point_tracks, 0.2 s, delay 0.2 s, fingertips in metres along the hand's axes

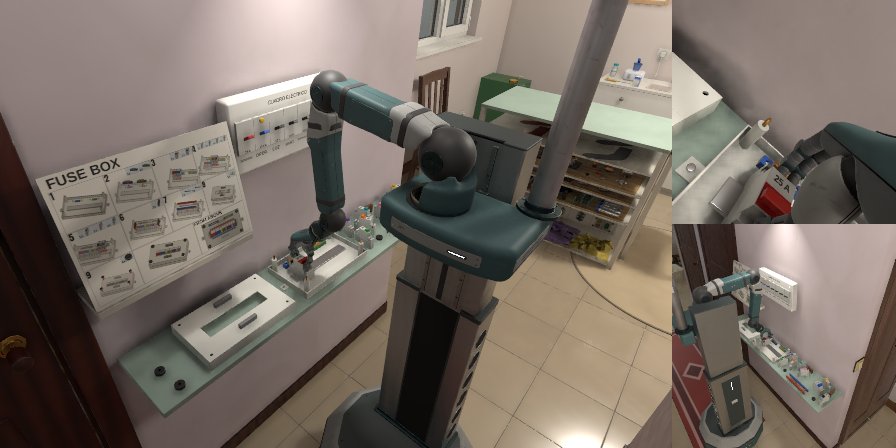R -110 115 1384, -4 82 57, -73 -41 54, 39, tips 15 18 124, 21 72 125, 5 73 125. Base. Camera 936, 3 -83 -56
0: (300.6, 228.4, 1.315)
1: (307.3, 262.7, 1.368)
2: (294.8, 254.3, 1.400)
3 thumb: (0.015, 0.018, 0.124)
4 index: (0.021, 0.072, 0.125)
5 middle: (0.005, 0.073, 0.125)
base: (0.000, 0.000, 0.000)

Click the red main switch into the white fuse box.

0: (300.6, 227.6, 1.312)
1: (305.7, 261.0, 1.368)
2: (296.3, 254.7, 1.392)
3 thumb: (0.017, 0.046, 0.117)
4 index: (0.021, 0.055, 0.121)
5 middle: (0.004, 0.064, 0.123)
